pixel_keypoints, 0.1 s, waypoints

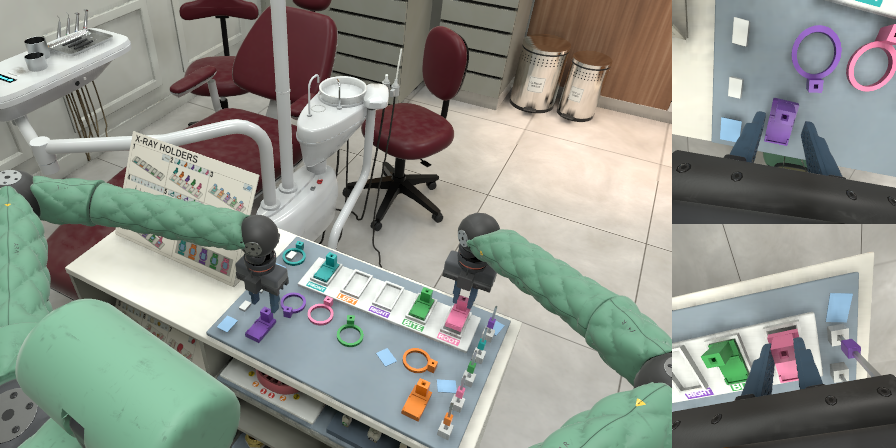R 300 179 1307, -1 77 64, 89 30 -35, 24. L -164 184 1293, -1 76 65, 87 32 -36, 44. Base. Camera 1055, 1 -77 -64

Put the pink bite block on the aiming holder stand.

R633559503617609502632617504 L426568507441630506419615506 B500500500
